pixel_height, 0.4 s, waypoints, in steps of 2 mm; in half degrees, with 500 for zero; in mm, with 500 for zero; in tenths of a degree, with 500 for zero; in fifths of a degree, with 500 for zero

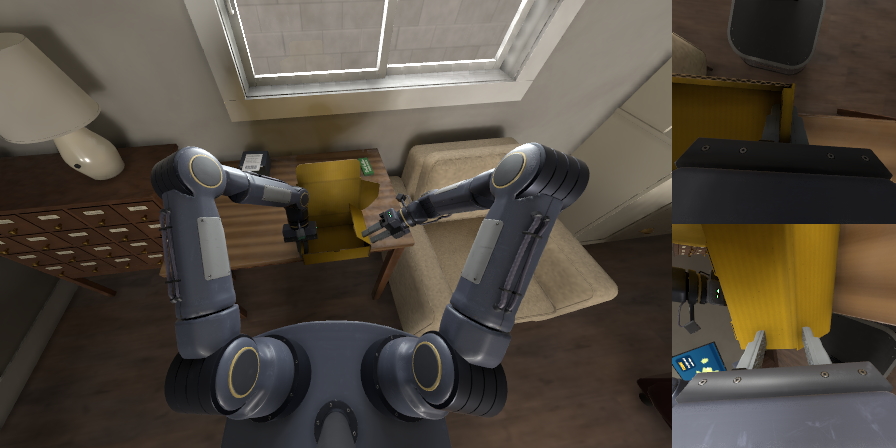R 115 646 407, -78 62 -12, 62 78 8, 48. L -116 719 381, 5 93 -37, -99 0 -14, 9. Base. Head 0 54. Camera 1505, 0 81 58, 100 0 0

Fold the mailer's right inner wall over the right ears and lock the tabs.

R363239418498496427499 L303253393500500500491 B500500500
